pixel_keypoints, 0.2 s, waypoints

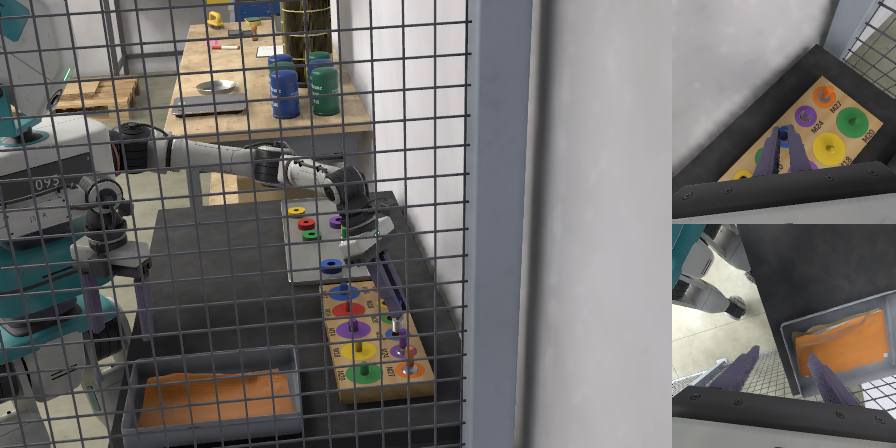R -378 185 1549, 5 91 40, 94 9 -32, 90. L 120 161 1670, 41 90 15, -52 36 -77, 14. Base. Camera 1756, -5 -92 -40

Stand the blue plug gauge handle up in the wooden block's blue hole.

R278564500 L536541500559629504563622497
